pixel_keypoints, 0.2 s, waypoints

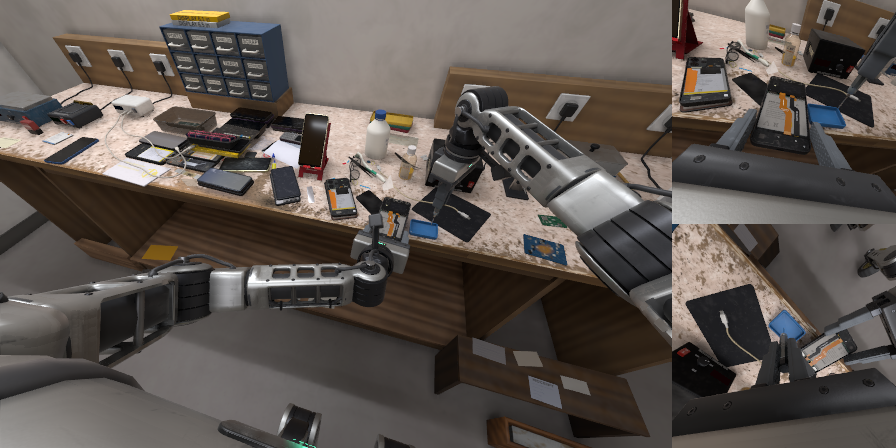R 239 -53 576, -1 67 75, -72 52 -47, 11. L 124 18 610, 33 -40 85, 93 28 -24, 74. Camera 508, 0 -66 -75

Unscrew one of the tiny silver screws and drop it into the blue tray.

R623395500606461495600467504 L541548500567517501533503497
